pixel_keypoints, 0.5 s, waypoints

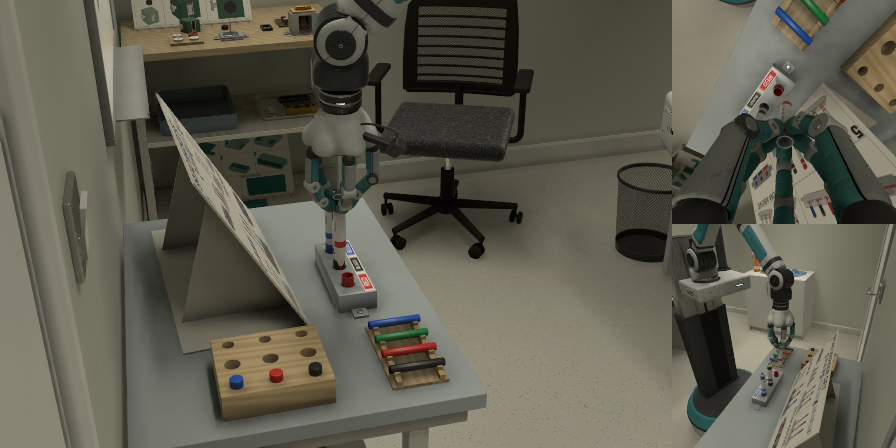R 5 -36 1267, -1 84 54, -100 -3 4, 13, tips 0 -14 147, 15 -5 146, 10 12 147, -8 11 147, -12 -4 147. Base. Camera 714, -3 -90 -44

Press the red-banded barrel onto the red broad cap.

R510353518517460518503460517t500508496i487502493m491489492r508490493l511503494
